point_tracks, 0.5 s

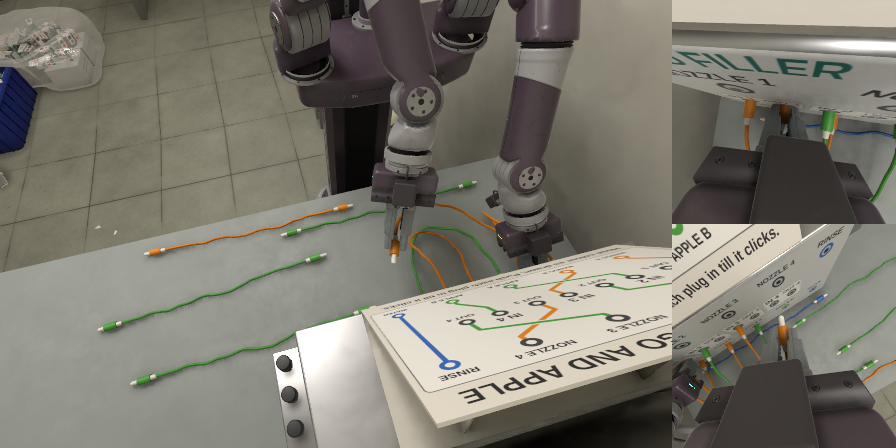R 99 26 586, -5 90 44, -99 -11 10, 14. L 380 94 675, 36 81 45, -93 34 13, 14. Base. Camera 1625, -4 -49 -87
0: (404.6, 169.4, 0.533)
1: (405.1, 240.0, 0.584)
2: (384.4, 237.8, 0.587)
10: (525.5, 221.1, 0.621)
11: (524.1, 275.1, 0.677)
12: (542.0, 269.3, 0.673)
base: (0.000, 0.000, 0.000)

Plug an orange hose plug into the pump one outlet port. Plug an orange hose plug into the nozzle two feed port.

0: (404.4, 168.6, 0.533)
1: (400.7, 238.9, 0.585)
2: (388.5, 237.6, 0.587)
10: (525.1, 220.0, 0.620)
11: (521.1, 274.9, 0.677)
12: (544.7, 267.1, 0.672)
